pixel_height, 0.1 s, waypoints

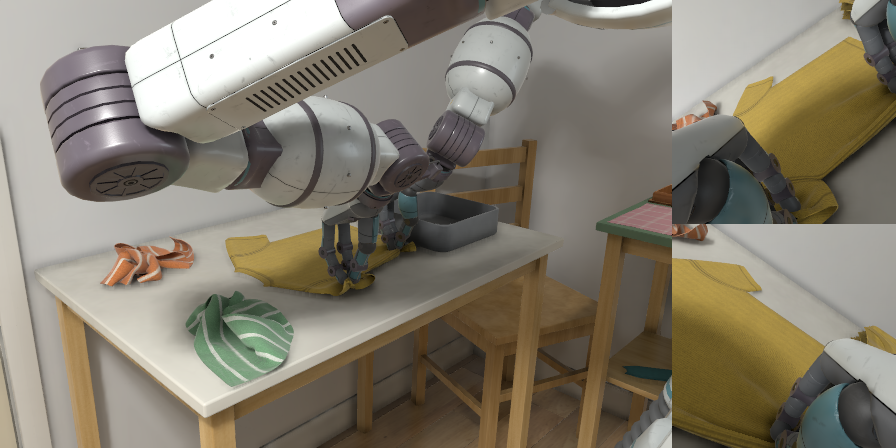R 127 416 1179, 2 100 -2, -69 3 72, 0, tips 20 59 149, 29 68 154, 6 63 151. L 28 404 987, 3 100 -2, 68 -3 -73, 0, tips 22 -53 151, 32 -68 154, 6 -66 153. Camera 439, 0 30 95, 100 0 0

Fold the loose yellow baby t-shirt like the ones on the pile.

R395236035494501494500t506523488i500477489m501494497 L343252067494501494500t504469485i497524489m501509495
